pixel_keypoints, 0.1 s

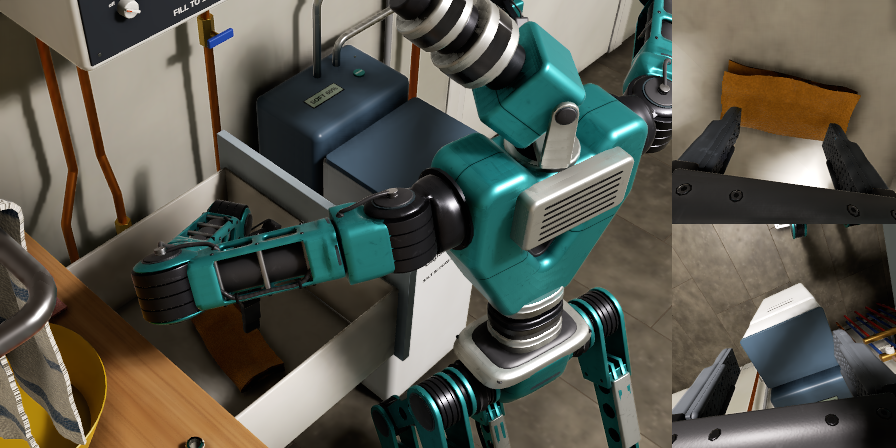R 258 -277 1723, -1 71 71, -84 38 -38, 94. L -170 143 1711, 0 70 71, 57 59 -58, 82. Camera 2041, 0 -71 -71

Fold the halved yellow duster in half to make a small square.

R655172500 L400579495417672499390619494
